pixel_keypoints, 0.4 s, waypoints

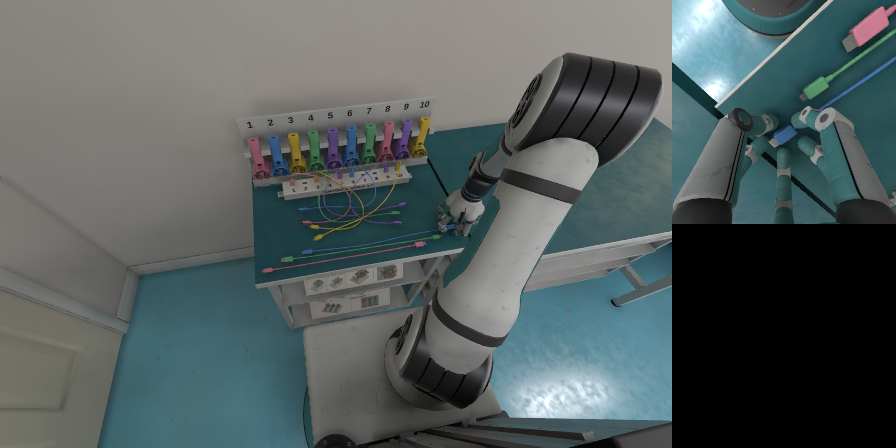R 373 4 894, 0 56 83, -14 -82 56, 36, tips 0 -25 147, 27 -8 147, 16 21 146, -15 21 147, -25 -8 147. Base. Head -10 56. Camera 757, 0 -56 -83

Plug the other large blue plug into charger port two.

R629466503617509508611494498t500508500i499500500m495494500r504494500l501500500 B500499500
